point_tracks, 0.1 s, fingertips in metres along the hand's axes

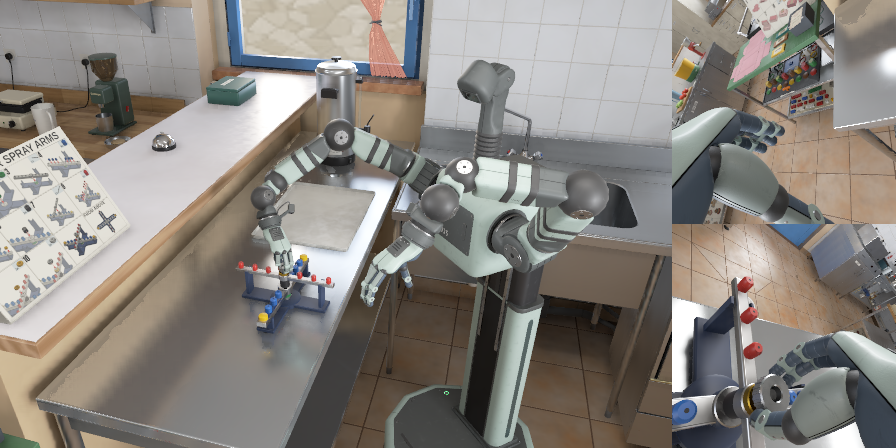R -148 119 1593, 0 87 49, 47 43 -77, 29, tips 13 17 105, 20 59 105, 5 59 106, -8 34 55. L 101 129 1106, 0 87 49, 90 -21 38, 81, tips 13 10 103, 18 -89 104, 3 -89 105, -11 -90 102. Base. Camera 1005, 0 -87 -49
0: (280.8, 228.3, 1.535)
1: (279.4, 260.9, 1.612)
2: (286.4, 269.5, 1.574)
3 thumb: (0.013, 0.017, 0.105)
4 index: (0.020, 0.059, 0.105)
5 middle: (0.005, 0.059, 0.106)
6 ring: (-0.008, 0.034, 0.055)
10: (389.0, 235.9, 1.047)
11: (408.1, 282.1, 1.125)
12: (363.6, 295.1, 1.087)
13 thumb: (0.013, 0.010, 0.103)
14 index: (0.018, -0.089, 0.104)
15 middle: (0.003, -0.089, 0.105)
16 ring: (-0.011, -0.090, 0.102)
base: (0.000, 0.000, 0.000)

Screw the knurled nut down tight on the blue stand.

0: (281.0, 228.2, 1.535)
1: (280.8, 262.1, 1.606)
2: (285.4, 267.8, 1.581)
3 thumb: (0.013, 0.027, 0.103)
4 index: (0.019, 0.055, 0.104)
5 middle: (0.005, 0.055, 0.104)
6 ring: (-0.008, 0.034, 0.053)
10: (389.6, 235.6, 1.047)
11: (408.6, 281.8, 1.125)
12: (364.2, 294.8, 1.087)
